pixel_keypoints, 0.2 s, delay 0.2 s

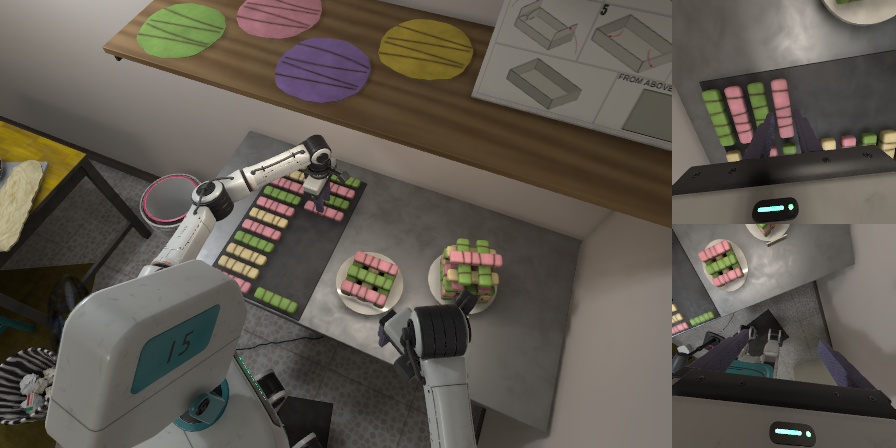R 132 260 727, 3 50 86, 60 68 -42, 128. L -41 -67 1319, 3 51 86, -41 79 -45, 36. Base. Camera 1175, -3 -50 -86

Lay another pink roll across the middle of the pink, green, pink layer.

R584696500 L484436507482479507490459507 B500500500
